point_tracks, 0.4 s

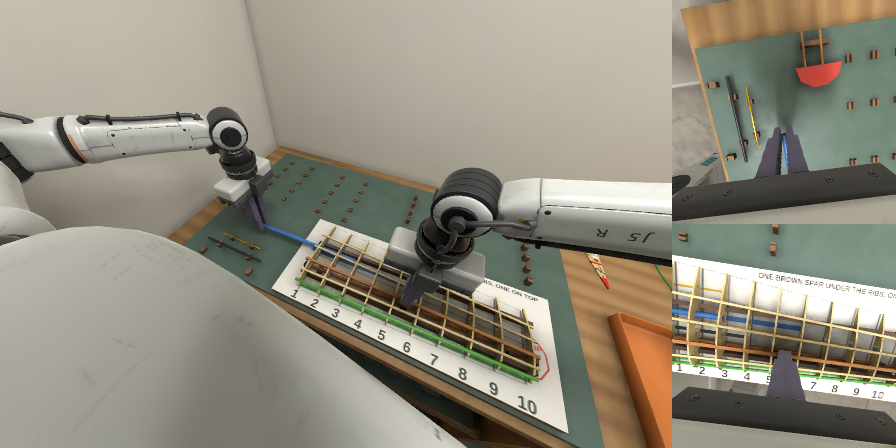R 142 147 444, -1 66 75, 90 33 -28, 0. L -202 -3 604, -1 66 76, 43 -68 60, 9. Base. Head 34 49. Camera 503, 0 -66 -75
0: (425.8, 265.9, 0.353)
1: (401.7, 295.0, 0.446)
2: (411.8, 299.2, 0.441)
10: (247.6, 187.2, 0.513)
11: (263.4, 218.2, 0.612)
12: (256.7, 225.5, 0.595)
base: (0.000, 0.000, 0.000)
head: (0.598, 0.849)

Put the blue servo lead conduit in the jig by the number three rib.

0: (425.2, 267.1, 0.356)
1: (401.6, 296.0, 0.449)
2: (411.6, 300.2, 0.444)
10: (251.6, 188.2, 0.510)
11: (266.4, 219.7, 0.608)
12: (260.6, 226.1, 0.593)
